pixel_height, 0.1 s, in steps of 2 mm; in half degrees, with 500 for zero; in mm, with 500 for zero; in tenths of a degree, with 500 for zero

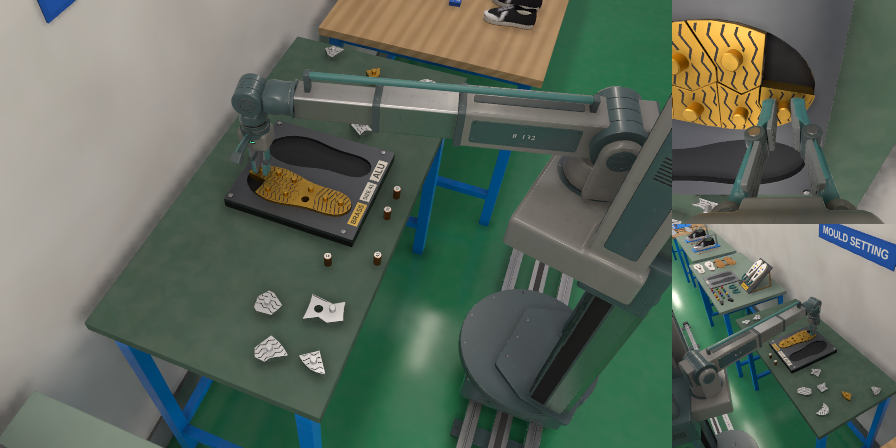R -191 1103 1036, 0 100 0, -94 0 35, 13. Base. Camera 2009, 0 79 61, 100 1 0

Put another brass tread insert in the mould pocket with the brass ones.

R260166453500499500510 B500500500
